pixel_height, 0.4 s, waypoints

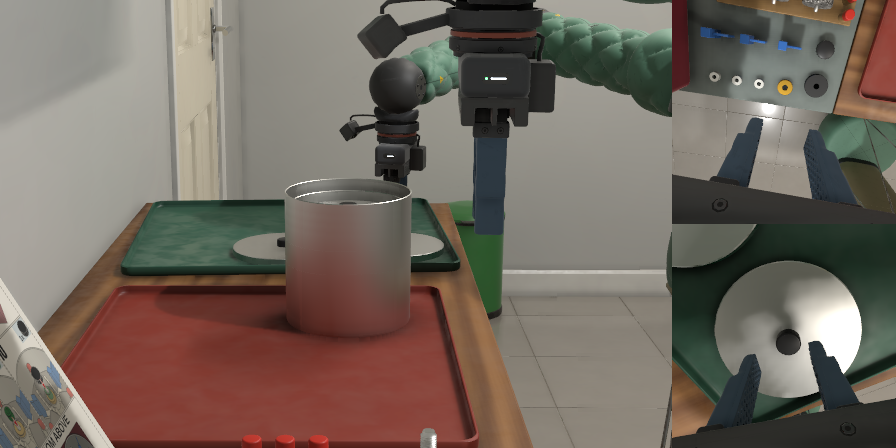R 96 416 1755, 0 100 0, 26 0 97, 44. L 115 193 828, 0 100 0, 9 0 100, 38. Base. Camera 479, 0 24 97, 100 0 0

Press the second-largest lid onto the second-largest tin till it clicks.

R396221051500500500500 L487210286500501500500 B500500500
